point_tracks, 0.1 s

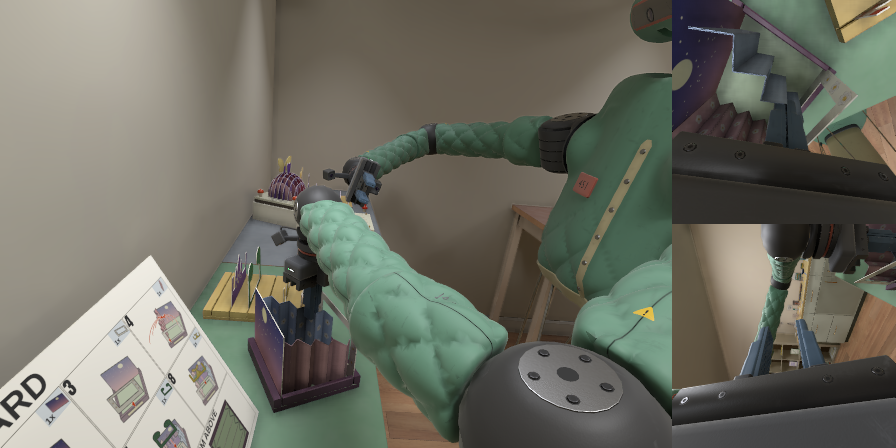R 69 -72 852, 4 33 -94, -36 88 29, 30. L -48 171 746, -8 94 33, 70 -18 69, 0. Camera 519, 8 -94 -33
0: (360.4, 178.8, 0.965)
1: (370.2, 180.4, 0.845)
2: (361.6, 200.6, 0.859)
10: (314.3, 254.3, 0.706)
11: (314.0, 308.7, 0.752)
12: (306.4, 312.2, 0.739)

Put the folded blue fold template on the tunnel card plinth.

0: (360.2, 178.8, 0.966)
1: (370.0, 180.4, 0.845)
2: (361.4, 200.7, 0.860)
10: (311.0, 253.6, 0.719)
11: (310.5, 306.9, 0.766)
12: (303.9, 310.8, 0.751)
